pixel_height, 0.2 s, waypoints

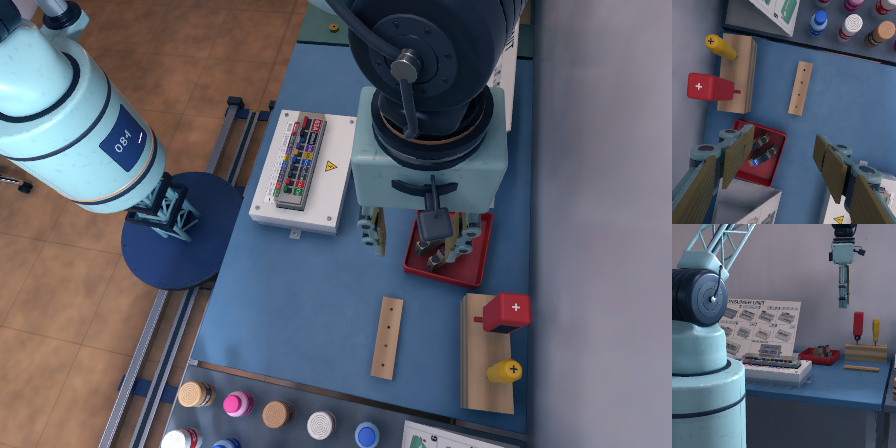R 57 500 194, 4 100 -4, -99 4 14, 81. Camera 794, -9 91 41, 100 10 0

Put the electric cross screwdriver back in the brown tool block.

R406237294501500503500
